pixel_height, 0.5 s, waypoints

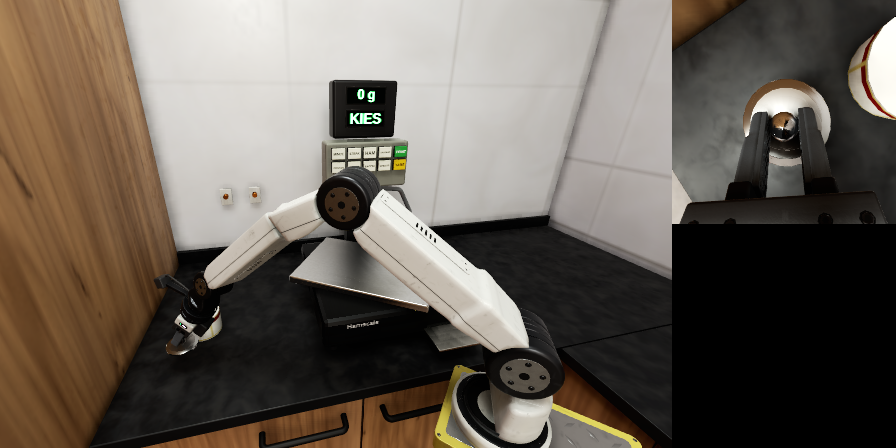R -346 486 516, -56 82 12, 21 0 98, 19. Camera 573, 0 39 92, 100 0 0

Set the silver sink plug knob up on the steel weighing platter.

R184328103500502500481
